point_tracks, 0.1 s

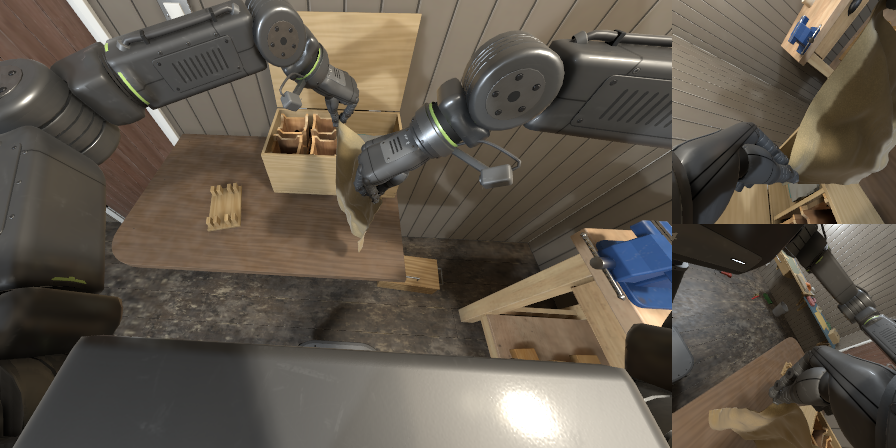R 62 -48 366, -3 35 94, -98 15 -9, 0, tips 12 38 105, 21 38 104, 5 44 107, -9 36 47, -18 35 43. L 7 -219 476, -5 25 97, -99 13 -9, 0, tips 14 -33 106, 15 -43 105, 5 -36 104, -8 -36 47, -18 -35 43. Base. Head 3 57. Camera 610, 0 -54 -84
0: (393.7, 143.0, 0.253)
1: (379.1, 192.5, 0.367)
2: (367.2, 194.2, 0.365)
3: (0.012, 0.038, 0.105)
4: (0.021, 0.038, 0.104)
5: (0.005, 0.044, 0.107)
6: (-0.009, 0.036, 0.047)
7: (-0.018, 0.035, 0.043)
10: (343.3, 68.0, 0.359)
11: (333.7, 120.3, 0.475)
12: (343.0, 119.4, 0.476)
13: (0.014, -0.033, 0.106)
14: (0.015, -0.043, 0.105)
15: (0.005, -0.036, 0.104)
16: (-0.008, -0.036, 0.047)
17: (-0.018, -0.035, 0.043)
base: (0.000, 0.000, 0.000)
head: (0.051, 1.002)

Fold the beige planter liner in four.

0: (393.5, 143.0, 0.253)
1: (378.9, 192.5, 0.367)
2: (367.0, 194.2, 0.365)
3: (0.015, 0.060, 0.096)
4: (0.016, 0.031, 0.101)
5: (0.004, 0.032, 0.100)
10: (343.1, 68.0, 0.359)
11: (333.5, 120.3, 0.475)
12: (342.8, 119.4, 0.476)
13: (0.015, -0.058, 0.097)
14: (0.016, -0.029, 0.100)
15: (0.004, -0.029, 0.100)
16: (-0.009, -0.036, 0.047)
